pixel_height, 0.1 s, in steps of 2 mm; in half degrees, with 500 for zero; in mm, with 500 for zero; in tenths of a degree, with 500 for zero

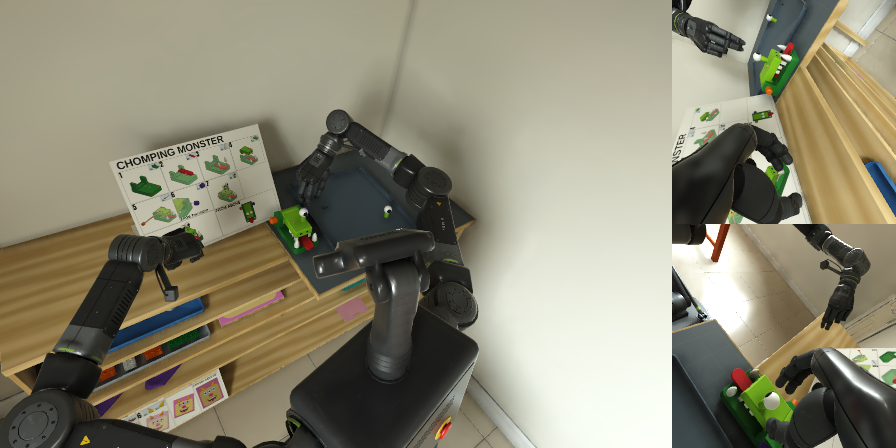R 16 706 839, -3 100 1, -61 -1 -79, 36, tips 15 21 124, 24 73 125, 6 73 125, -10 41 65, -22 40 59. L -300 760 605, -33 88 34, -72 1 -70, 34, tips 15 -22 124, 23 -71 125, 6 -72 125, -10 -40 66, -22 -39 59. Base. Camera 1663, 8 69 72, 99 -12 0

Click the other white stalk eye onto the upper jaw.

R330195476503536509501t500499500i500501500m500501500r500500500l501499501 L182260452500500500501t499500500m500500500r500500500l500500500 B500500500
